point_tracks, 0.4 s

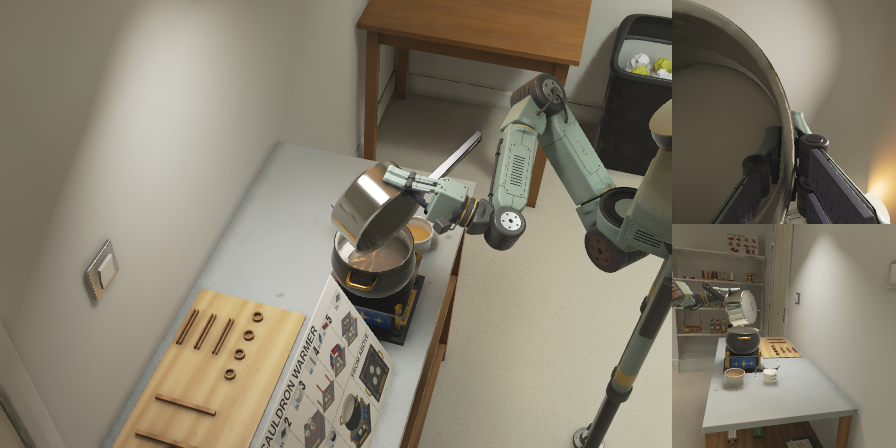R 113 -91 1597, -91 -41 5, 27 -68 -68, 4. Base. Camera 1506, -1 -69 -72
0: (445.9, 202.4, 1.592)
1: (389.3, 182.1, 1.605)
2: (393.1, 173.6, 1.589)
base: (0.000, 0.000, 0.000)

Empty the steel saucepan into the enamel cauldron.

0: (446.1, 201.8, 1.592)
1: (389.8, 180.7, 1.604)
2: (393.1, 173.6, 1.590)
